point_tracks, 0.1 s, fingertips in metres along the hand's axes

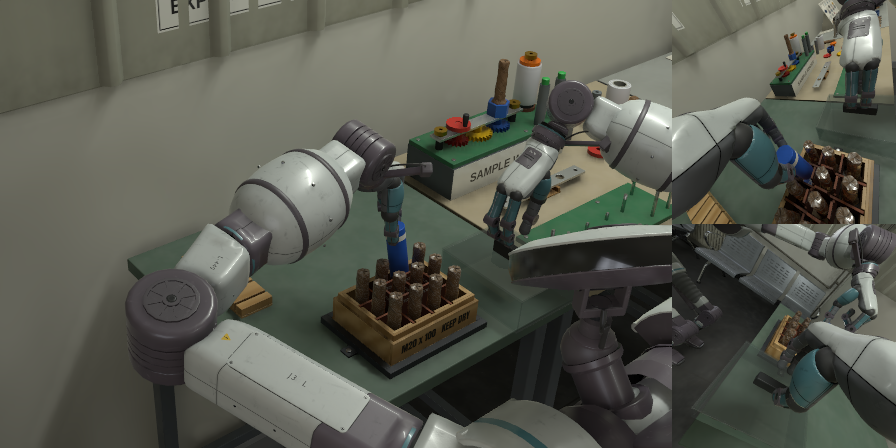R 334 12 1805, -7 85 52, -78 28 -56, 36, tips 21 30 154, 34 86 155, 9 86 155. L 103 3 1725, 13 82 56, -11 57 -81, 17, tips 21 -31 153, 23 -82 155, 9 -55 78. Base. Camera 1126, 3 -84 -55
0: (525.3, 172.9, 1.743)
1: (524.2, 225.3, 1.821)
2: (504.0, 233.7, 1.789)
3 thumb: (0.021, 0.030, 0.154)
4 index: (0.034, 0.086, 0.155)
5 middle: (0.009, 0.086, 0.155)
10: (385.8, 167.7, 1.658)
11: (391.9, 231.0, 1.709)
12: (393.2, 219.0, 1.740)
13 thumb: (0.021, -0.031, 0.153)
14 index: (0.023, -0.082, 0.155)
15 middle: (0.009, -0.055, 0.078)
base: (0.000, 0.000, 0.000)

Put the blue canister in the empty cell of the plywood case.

0: (525.1, 172.0, 1.743)
1: (523.8, 224.4, 1.821)
2: (503.7, 232.8, 1.789)
5 middle: (0.009, 0.085, 0.154)
10: (383.8, 170.0, 1.661)
11: (390.3, 230.5, 1.719)
12: (391.1, 223.4, 1.737)
13 thumb: (0.022, -0.043, 0.151)
14 index: (0.025, -0.070, 0.152)
